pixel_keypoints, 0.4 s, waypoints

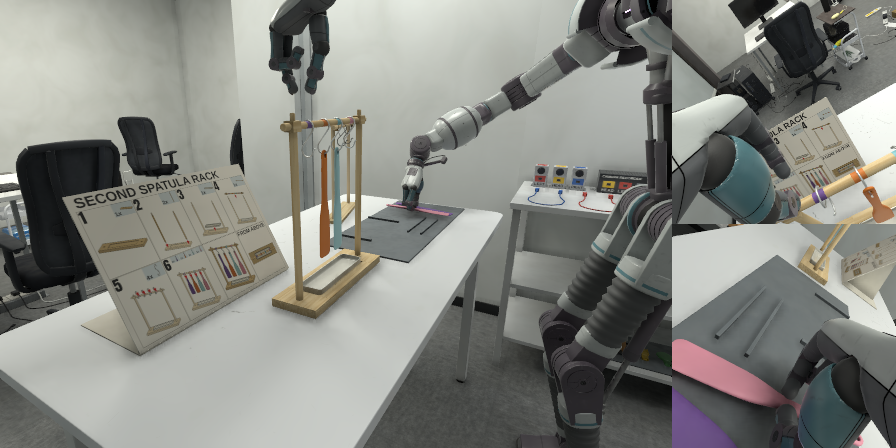R 289 -52 1479, -1 96 28, -51 24 -83, 0, tips 24 43 133, 27 71 135, 9 56 79. L -65 -260 717, 1 95 30, 89 13 -44, 7, tips 22 -38 153, 24 -77 155, 8 -54 93. Base. Camera 420, -1 -95 -30

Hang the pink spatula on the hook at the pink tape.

R577410478576457482573459475t501507497i502493497m500500500 L462181500469289502459289499t500500500i500500500m500499499 B500500500
